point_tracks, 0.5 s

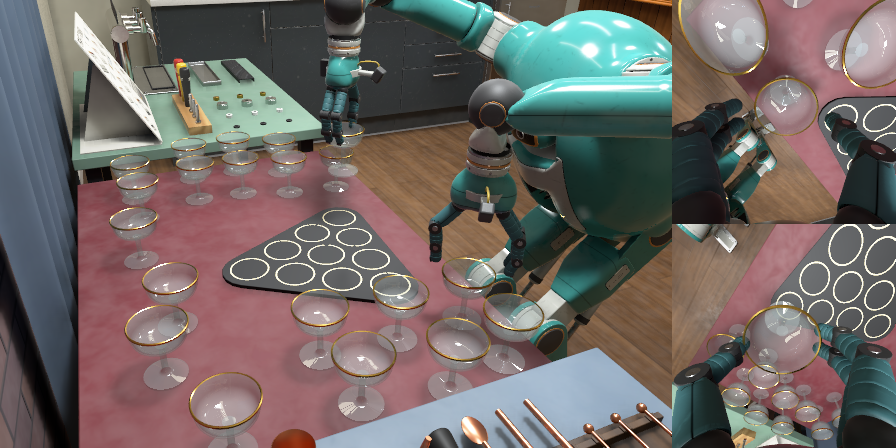R 14 -187 1087, -1 87 49, -41 44 -80, 71, tips 0 -47 145, 12 41 147, -12 41 147. L 207 51 831, -1 87 50, -97 -12 20, 92, tips 0 56 146, 12 -53 147, -12 -53 147. Base. Camera 1290, 1 -87 -49
0: (342.8, 67.2, 1.028)
1: (350.8, 121.8, 1.123)
2: (332.5, 135.9, 1.050)
3: (0.000, -0.047, 0.145)
4: (0.012, 0.041, 0.147)
5: (-0.012, 0.041, 0.147)
10: (483.4, 185.5, 0.772)
11: (434.9, 252.0, 0.843)
12: (510.4, 262.1, 0.820)
13: (0.000, 0.056, 0.146)
14: (0.012, -0.053, 0.147)
15: (-0.012, -0.053, 0.147)
base: (0.000, 0.000, 0.000)

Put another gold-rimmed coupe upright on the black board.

0: (352.5, 108.6, 0.978)
1: (359.2, 163.7, 1.066)
2: (342.4, 178.1, 1.006)
3: (0.000, -0.039, 0.145)
4: (0.012, 0.034, 0.146)
5: (-0.012, 0.033, 0.146)
10: (483.4, 185.5, 0.772)
11: (434.9, 252.0, 0.843)
12: (510.4, 262.2, 0.820)
13: (0.000, 0.055, 0.146)
14: (0.012, -0.054, 0.147)
15: (-0.012, -0.054, 0.147)
